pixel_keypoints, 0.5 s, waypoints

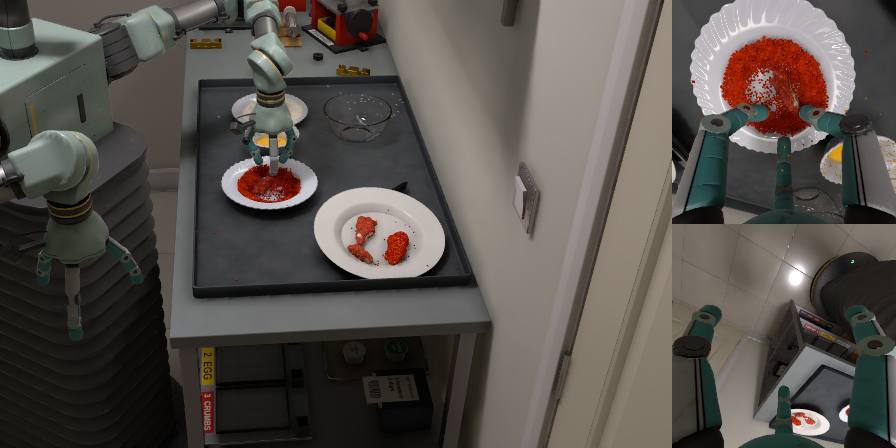R -377 105 1331, -3 81 59, -6 -59 81, 142, tips 0 -82 147, 71 41 147, -71 41 147. L -141 -136 1943, -3 81 59, -94 -23 26, 42, tips 0 29 146, 25 -15 146, -25 -14 146. Base. Camera 1108, 3 -81 -59

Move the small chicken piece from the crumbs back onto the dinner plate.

R239507500t500499500 L427364505413430505443440505t500504500i503498500m497498500 B500500500
